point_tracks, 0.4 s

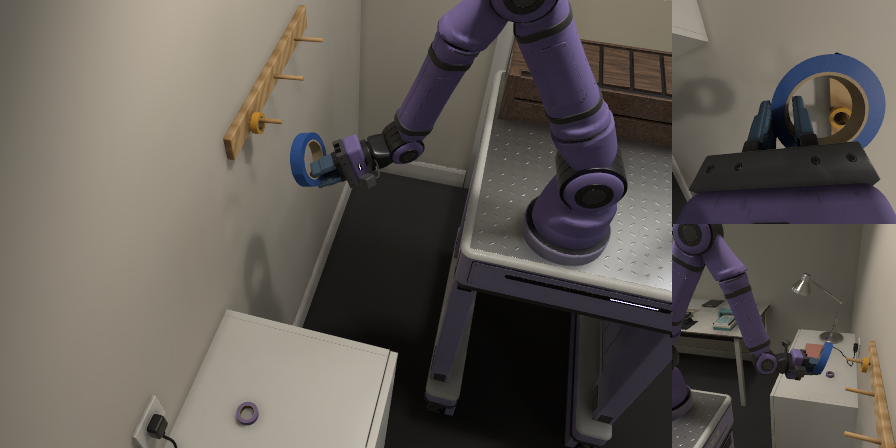R -35 -106 1291, -93 35 11, -33 -64 -70, 23. Camera 2064, -1 -62 -78
0: (371.4, 152.5, 1.277)
1: (321.9, 180.1, 1.305)
2: (314.9, 166.1, 1.276)

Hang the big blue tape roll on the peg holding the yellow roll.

0: (362.7, 132.6, 1.319)
1: (310.6, 152.0, 1.329)
2: (308.1, 142.1, 1.302)
